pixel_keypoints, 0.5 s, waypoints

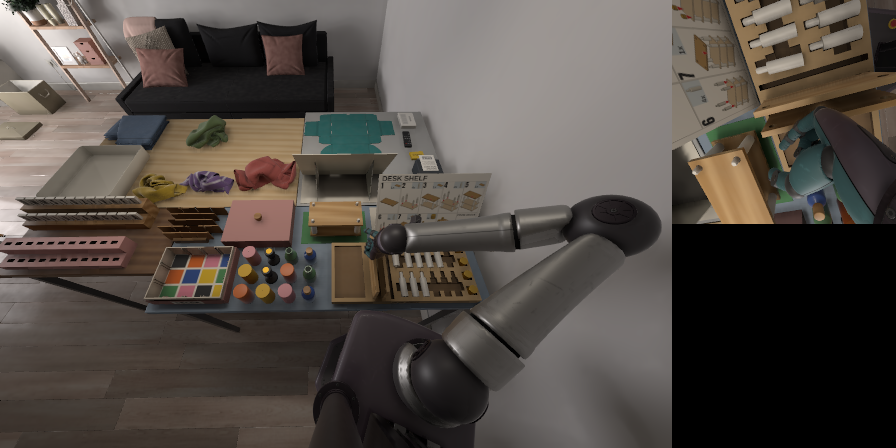R 116 43 800, -44 -35 83, 39 76 53, 15, tips 15 26 124, 15 68 126, 7 43 74, -10 40 66, -21 39 59. Camera 869, 0 -54 -84

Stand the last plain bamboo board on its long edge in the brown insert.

R513561546507514509507520509t500500500i500500500m500500500r500500500l500500500
